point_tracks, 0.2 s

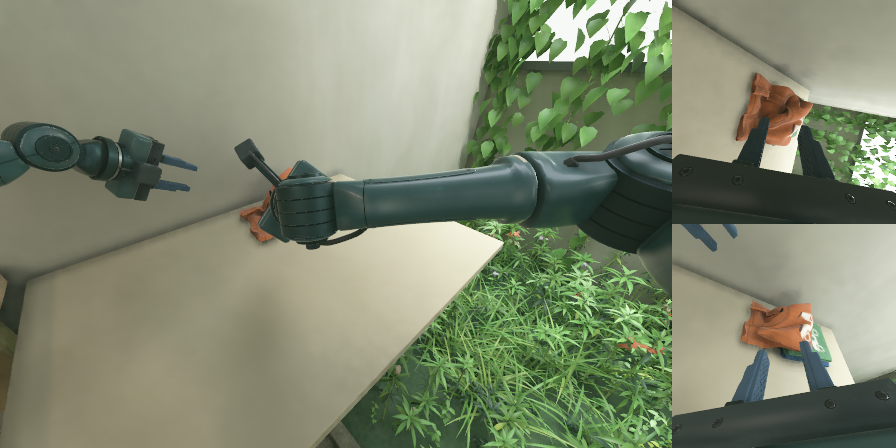R -93 -48 463, -31 -15 94, 54 -84 4, 38. L -317 -99 540, 39 3 92, 42 -89 -15, 36. Base. Head 8 33. Camera 394, 0 -84 -54
0: (294.2, 201.3, 0.350)
1: (274.9, 210.2, 0.462)
2: (292.5, 183.1, 0.464)
10: (118.2, 161.8, 0.430)
11: (189.3, 163.6, 0.536)
12: (180.5, 188.0, 0.544)
base: (0.000, 0.000, 0.000)
head: (0.141, 0.576)

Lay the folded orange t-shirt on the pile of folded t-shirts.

0: (294.2, 201.4, 0.351)
1: (275.0, 210.2, 0.462)
2: (292.5, 183.2, 0.464)
10: (135.2, 164.1, 0.455)
11: (199.9, 165.4, 0.561)
12: (191.3, 188.7, 0.569)
head: (0.139, 0.576)
